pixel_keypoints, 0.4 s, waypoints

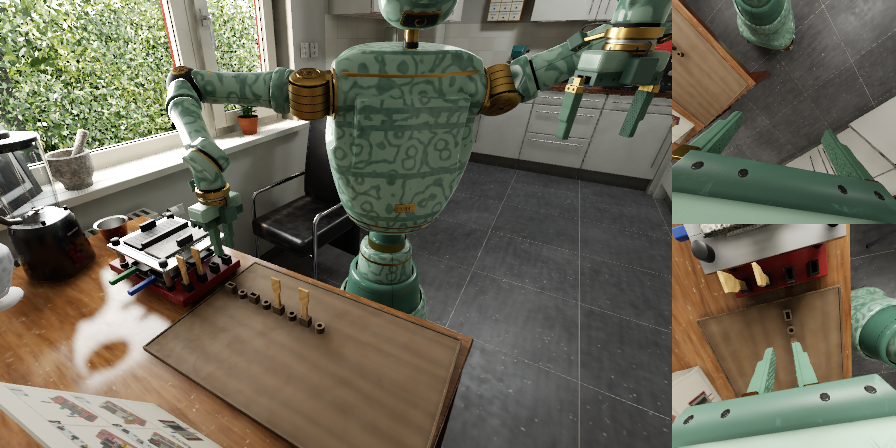R -263 53 782, 1 87 49, 49 -43 76, 24. L 445 -160 567, 0 87 49, 99 -5 10, 110. Base. Camera 595, 0 -87 -49

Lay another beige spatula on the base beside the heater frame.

R433501455432578458444562460 L787242500791358500722361500 B500500500
